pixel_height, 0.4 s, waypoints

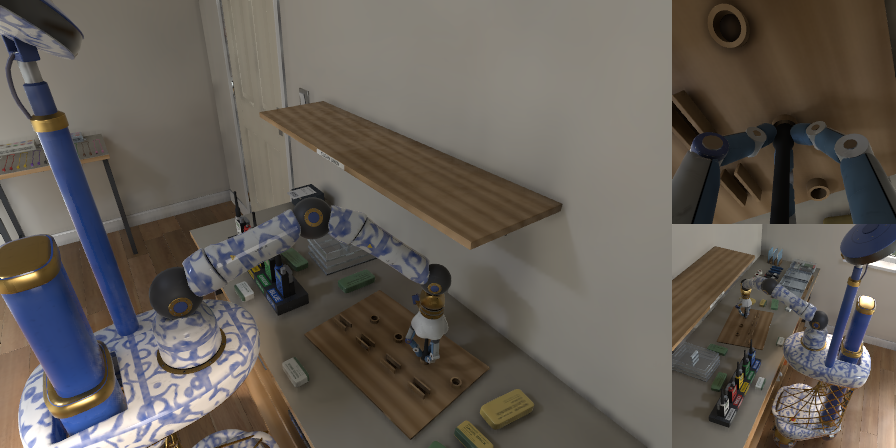R 223 876 777, 0 100 0, 96 0 -28, 14, tips 0 -16 146, 13 8 147, -12 7 146. Base. Camera 915, -1 51 86, 100 2 0

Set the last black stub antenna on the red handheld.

R425347060500499500486t500513493i484490490m515491490 B500500500
